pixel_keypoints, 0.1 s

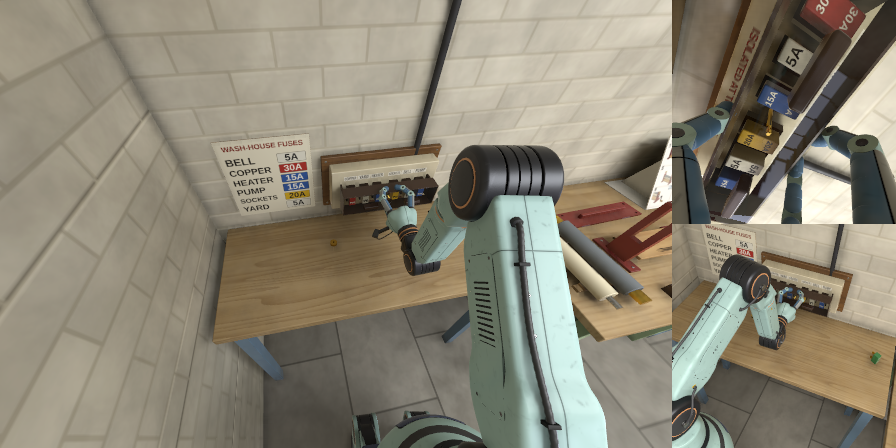R 177 -96 792, -20 -77 61, 2 -62 -78, 69, tips 0 -63 146, 17 27 142, -19 27 142. Base. Head -3 48. Camera 1535, 0 -67 -75

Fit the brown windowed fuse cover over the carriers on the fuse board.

R566495502550466495554441509t500524500i503489501m497489501
